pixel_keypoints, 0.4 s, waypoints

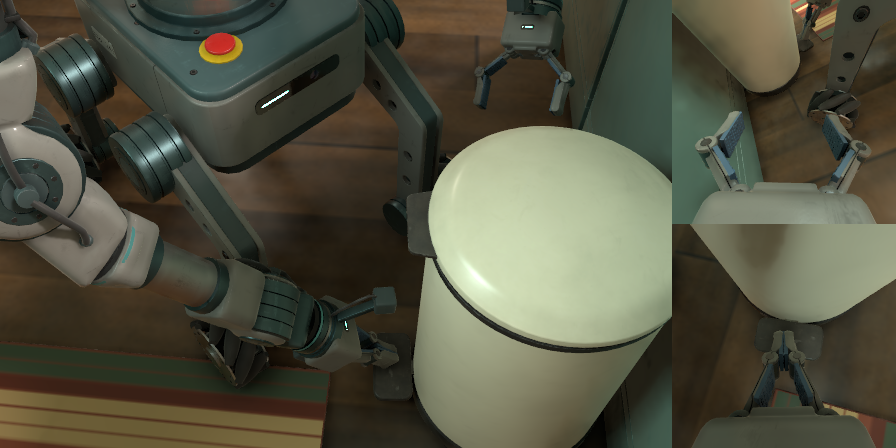R 62 170 925, 64 35 68, 18 80 -58, 0. L 250 -157 991, -22 98 -4, -84 -17 52, 96. Base. Camera 913, -4 -58 -81

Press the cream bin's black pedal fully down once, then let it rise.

R487669519543690519548715517 L696205500639325500719335500 B500500500
